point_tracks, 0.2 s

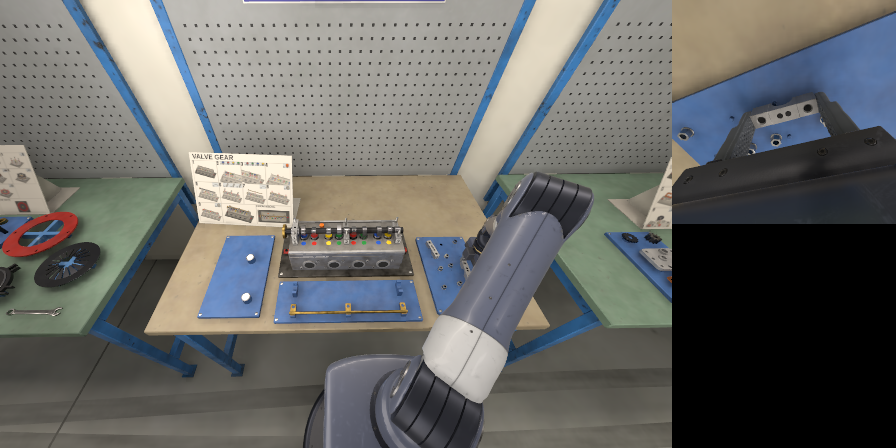R 475 164 869, -1 68 74, -5 74 -67, 75. Base. Head 0 48. Camera 778, 0 -67 -74
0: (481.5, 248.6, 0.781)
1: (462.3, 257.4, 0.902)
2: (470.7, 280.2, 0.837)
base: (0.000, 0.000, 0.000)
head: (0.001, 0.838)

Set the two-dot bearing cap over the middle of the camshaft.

0: (482.9, 242.0, 0.758)
1: (463.4, 253.0, 0.876)
2: (471.3, 273.7, 0.818)
head: (0.000, 0.837)
